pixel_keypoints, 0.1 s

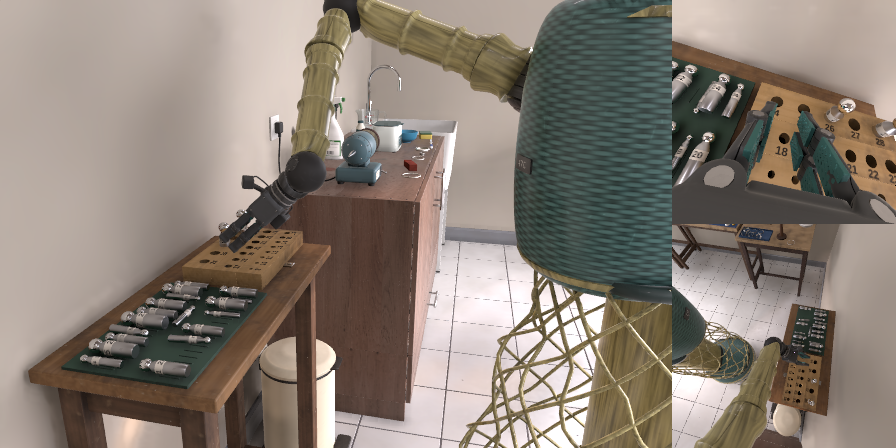R -226 29 1240, -71 60 38, 24 -30 92, 31. Camera 510, 0 -95 -31

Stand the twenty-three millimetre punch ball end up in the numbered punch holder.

R426465477392530478401519479
